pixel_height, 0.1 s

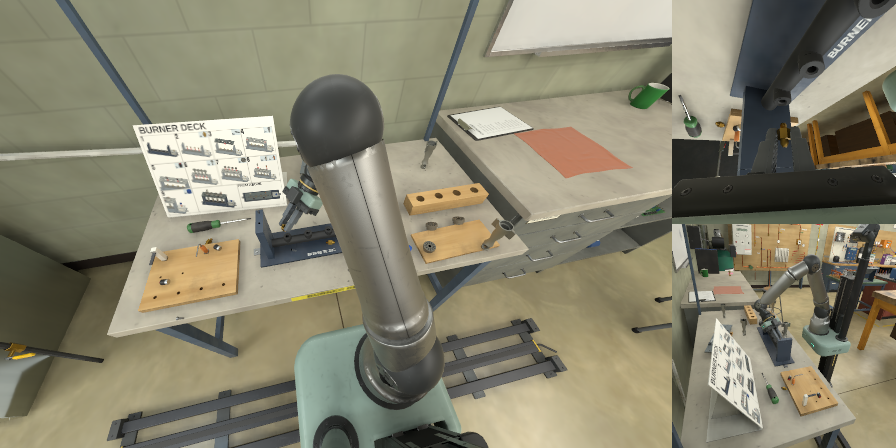R -144 526 397, -54 69 -48, 66 0 -75, 15. Base. Camera 636, 0 80 60, 100 0 0

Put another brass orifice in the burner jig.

R286225103500500500485 B500500500
